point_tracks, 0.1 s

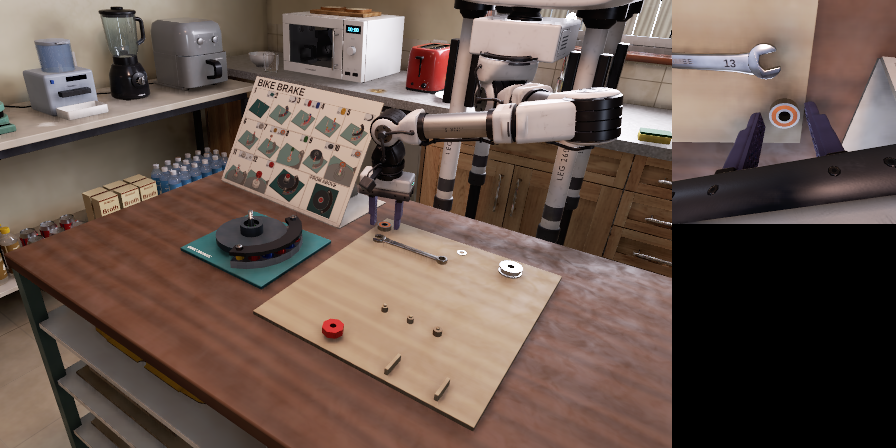R 112 -7 1113, 1 84 54, -93 -19 31, 44. Base. Camera 536, 2 -89 -46
0: (386.6, 172.7, 1.048)
1: (398.0, 222.7, 1.103)
2: (370.7, 217.4, 1.123)
base: (0.000, 0.000, 0.000)

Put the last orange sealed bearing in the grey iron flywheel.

0: (386.6, 172.7, 1.048)
1: (389.4, 221.1, 1.109)
2: (379.1, 219.1, 1.117)
